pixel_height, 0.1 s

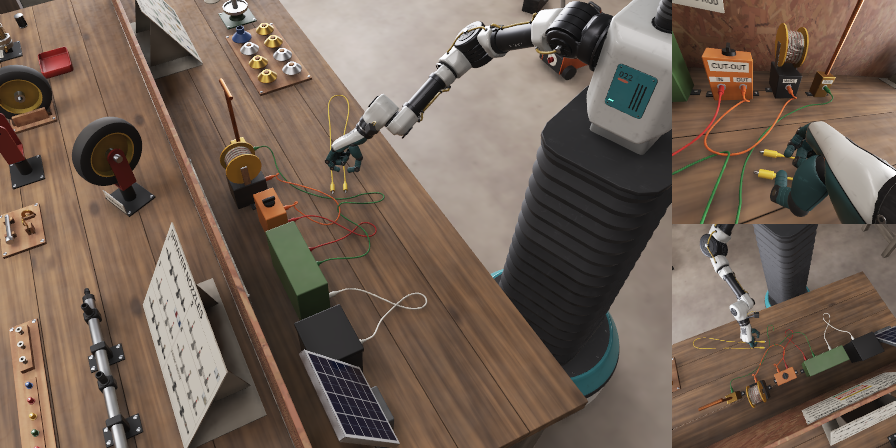R -42 1266 1225, -6 91 -40, -98 2 18, 10, tips 17 29 106, 18 65 107, 6 44 74, -10 40 66, -21 39 60. Base. Camera 1313, -4 78 63, 100 5 0

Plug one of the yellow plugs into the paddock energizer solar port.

R343170043499485501501t499499500i500500500m500500500r500500499l500500500 B500500500
